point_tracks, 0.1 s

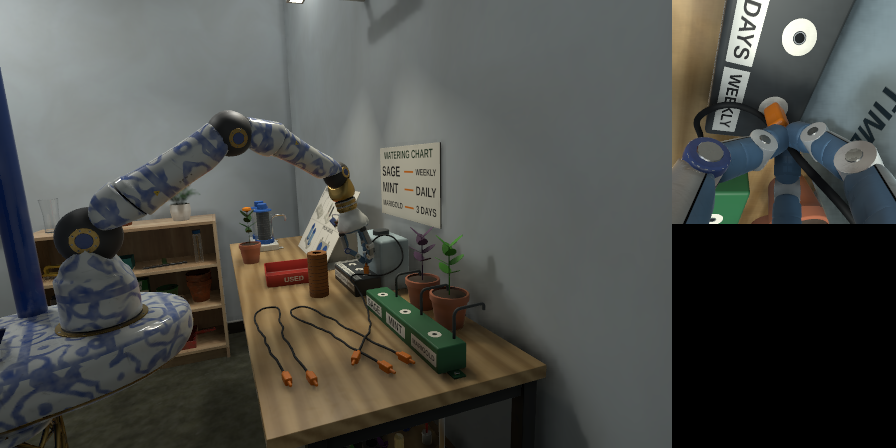R 81 98 1078, 32 93 18, 94 -33 5, 0, tips 0 -4 146, 6 5 149, -9 8 147. Base. Camera 384, -5 -98 -17
0: (350.2, 218.3, 1.056)
1: (360.1, 258.5, 1.077)
2: (366.6, 256.2, 1.078)
3: (0.000, -0.004, 0.146)
4: (0.006, 0.005, 0.149)
5: (-0.009, 0.008, 0.147)
base: (0.000, 0.000, 0.000)

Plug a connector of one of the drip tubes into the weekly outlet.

0: (351.0, 221.1, 1.056)
1: (360.5, 261.4, 1.077)
2: (367.1, 259.1, 1.078)
3: (0.000, 0.005, 0.141)
4: (-0.011, -0.007, 0.137)
5: (0.007, -0.004, 0.138)
